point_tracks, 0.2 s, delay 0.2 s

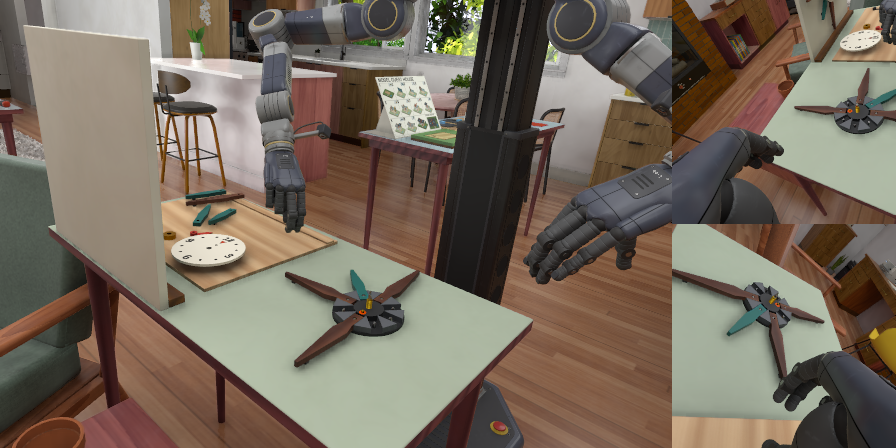R -93 -6 968, -9 94 34, 32 35 -88, 35, tips 15 22 124, 24 72 125, 6 72 126, -10 40 65, -21 40 59. L 292 44 572, -10 80 59, 99 1 14, 96, tips 15 12 123, 21 -106 124, 4 -106 125, -13 -107 122, -28 -104 102. Base. Camera 1217, 6 -93 -37
0: (292.2, 162.3, 0.927)
1: (285.7, 215.6, 0.993)
2: (292.2, 225.1, 0.944)
3: (0.015, 0.022, 0.124)
4: (0.024, 0.072, 0.125)
5: (0.006, 0.072, 0.126)
6: (-0.010, 0.040, 0.065)
7: (-0.021, 0.040, 0.059)
10: (624.7, 173.9, 0.501)
11: (622.8, 260.3, 0.581)
12: (533.9, 259.9, 0.564)
13: (0.015, 0.012, 0.123)
14: (0.021, -0.106, 0.124)
15: (0.004, -0.106, 0.125)
16: (-0.013, -0.107, 0.122)
17: (-0.028, -0.104, 0.102)
base: (0.000, 0.000, 0.000)

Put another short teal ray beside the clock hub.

0: (268.6, 155.6, 0.967)
1: (269.5, 207.0, 1.036)
2: (261.4, 215.4, 0.984)
7: (-0.021, 0.039, 0.060)
10: (624.8, 173.9, 0.501)
11: (622.9, 260.3, 0.580)
12: (534.0, 259.9, 0.564)
